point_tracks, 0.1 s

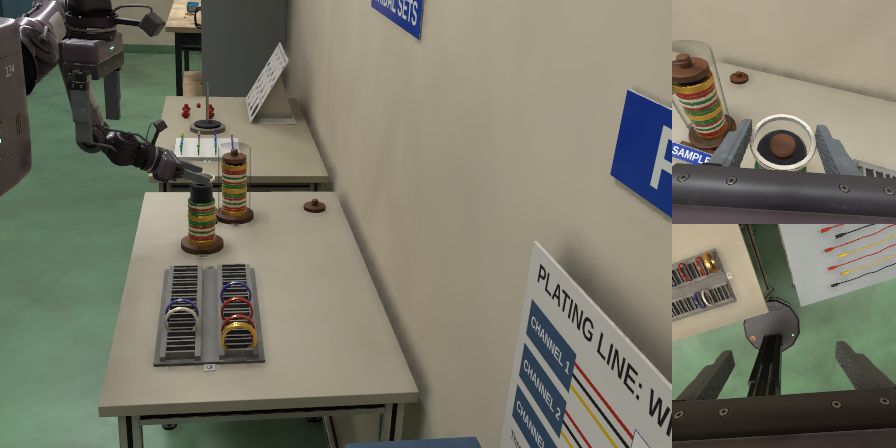R -340 -147 1103, -5 92 39, -6 38 -92, 110. L -346 -125 1968, 82 27 51, 39 38 -84, 68. Base. Camera 858, 5 -92 -39
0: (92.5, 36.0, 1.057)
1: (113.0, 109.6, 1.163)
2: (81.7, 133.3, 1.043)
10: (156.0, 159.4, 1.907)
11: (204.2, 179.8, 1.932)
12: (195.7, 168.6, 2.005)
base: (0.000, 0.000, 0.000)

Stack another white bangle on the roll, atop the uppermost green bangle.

0: (92.6, 36.0, 1.057)
1: (113.2, 109.5, 1.163)
2: (81.9, 133.2, 1.044)
10: (156.4, 164.8, 1.913)
11: (204.0, 184.5, 1.941)
12: (196.3, 174.1, 2.008)
